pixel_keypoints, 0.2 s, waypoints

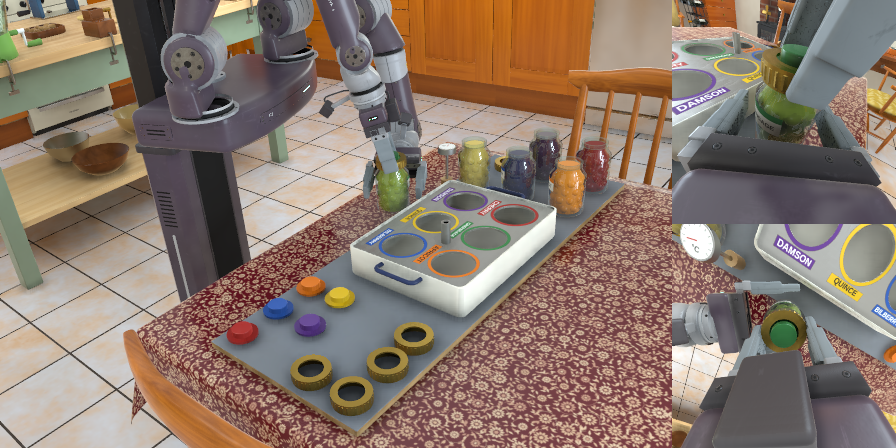R 106 -127 1296, 33 83 44, -5 48 -87, 58. L 113 -68 1316, -19 63 -75, -97 -2 23, 94. Base. Camera 660, -10 -87 -48

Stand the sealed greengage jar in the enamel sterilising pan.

R534319499552392495553412503 L561398500526447500582448500 B500501500
